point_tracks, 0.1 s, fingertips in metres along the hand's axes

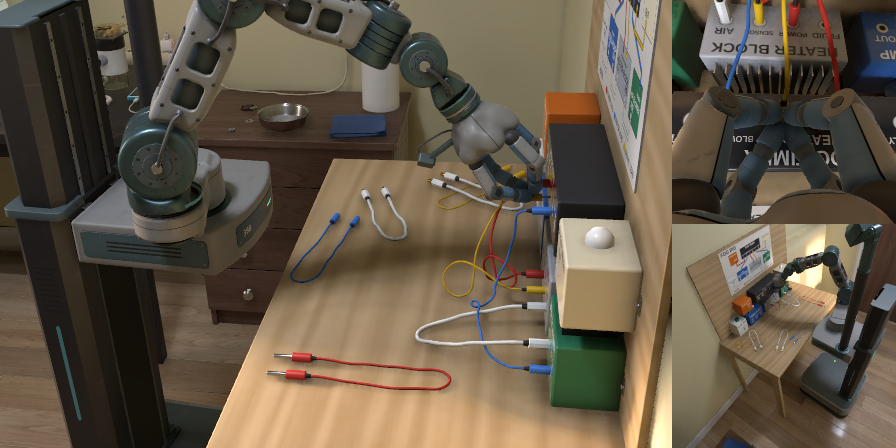R 297 -56 1305, 66 69 28, 61 -72 34, 6, tips 0 -15 154, 13 0 154, 0 10 152, -9 0 152. Base. Camera 1551, -5 -88 -47
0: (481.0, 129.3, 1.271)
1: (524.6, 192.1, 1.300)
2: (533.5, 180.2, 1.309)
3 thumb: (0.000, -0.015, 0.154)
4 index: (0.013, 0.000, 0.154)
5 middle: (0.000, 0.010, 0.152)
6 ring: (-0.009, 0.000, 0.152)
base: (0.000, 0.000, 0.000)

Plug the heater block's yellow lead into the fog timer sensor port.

0: (485.9, 129.0, 1.268)
1: (530.9, 190.4, 1.298)
2: (537.7, 181.2, 1.305)
3 thumb: (0.000, -0.008, 0.150)
4 index: (-0.002, 0.000, 0.146)
5 middle: (0.000, 0.000, 0.146)
6 ring: (0.001, 0.000, 0.146)
